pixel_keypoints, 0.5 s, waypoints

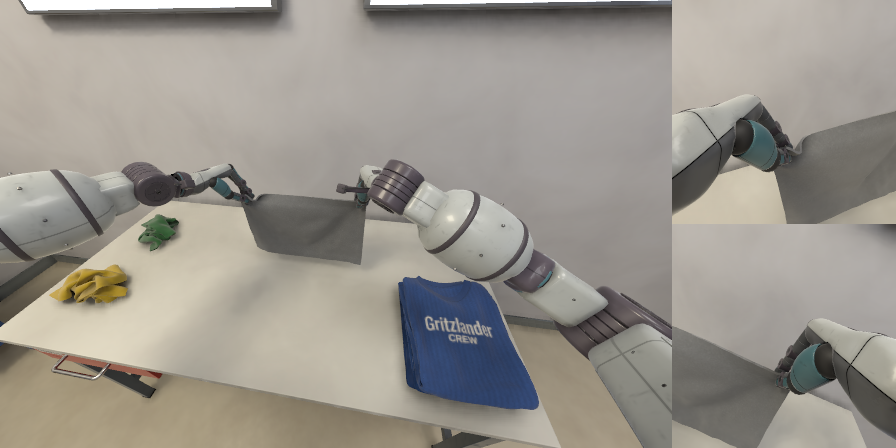R 74 -71 676, -16 46 87, 14 -86 48, 0, tips 21 49 154, 31 63 155, 3 60 154. L -289 -89 724, 49 48 73, -14 87 -47, 0, tips 19 -49 153, 30 -64 155, 4 -62 155. Base. Head 8 40. Camera 1509, 0 -77 -64

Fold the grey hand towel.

R533447540522486533523475538t505539482i498473487m503489494 L383447540412481539414474538t507463483i498528487m502512493 B500500500
